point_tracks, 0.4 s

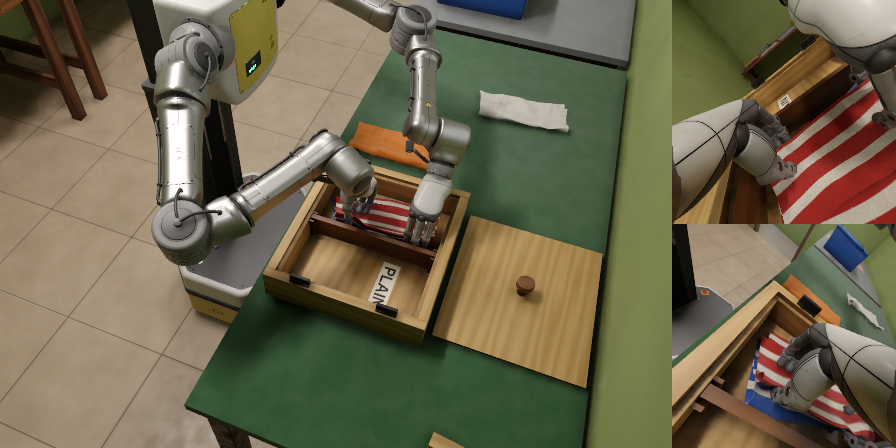R 39 -24 1352, -7 73 68, 36 -61 70, 34, tips 14 26 135, 25 76 136, 7 76 135, -11 76 132. L 183 24 1315, -7 73 68, 36 -61 70, 29, tips 15 -28 134, 25 -73 136, 7 -73 135, -11 -73 131. Base. Camera 1064, 1 -63 -77
0: (356.3, 172.8, 1.271)
1: (347.4, 219.7, 1.333)
2: (355.2, 206.1, 1.371)
3: (0.014, 0.026, 0.135)
4: (0.025, 0.076, 0.136)
5: (0.007, 0.076, 0.135)
6: (-0.011, 0.076, 0.132)
10: (423.3, 193.5, 1.234)
11: (417.1, 226.9, 1.332)
12: (411.6, 240.1, 1.298)
13: (0.015, -0.028, 0.134)
14: (0.025, -0.073, 0.136)
15: (0.007, -0.073, 0.135)
16: (-0.011, -0.073, 0.131)
base: (0.000, 0.000, 0.000)

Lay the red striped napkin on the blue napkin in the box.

0: (356.6, 172.4, 1.272)
1: (347.7, 219.3, 1.334)
2: (355.5, 205.7, 1.372)
3: (0.014, 0.025, 0.134)
5: (0.007, 0.075, 0.135)
10: (423.5, 192.9, 1.235)
11: (417.3, 226.4, 1.333)
12: (411.8, 239.4, 1.299)
13: (0.015, -0.029, 0.134)
